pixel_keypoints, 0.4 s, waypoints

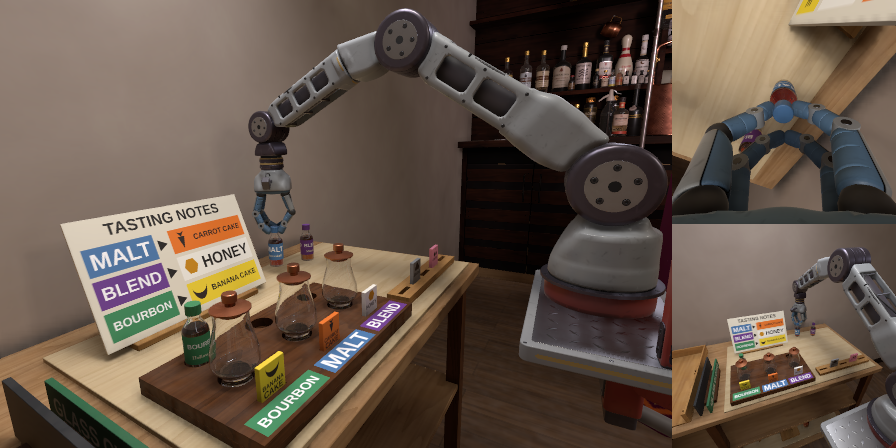R -157 8 979, 3 98 22, -100 3 1, 16, tips 18 -16 146, 18 15 146, -18 6 142, -18 -5 142. Base. Camera 336, -3 -98 -21

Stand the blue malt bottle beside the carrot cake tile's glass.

R434421339442502348433503338t500516493i500478490m500490495r500511495
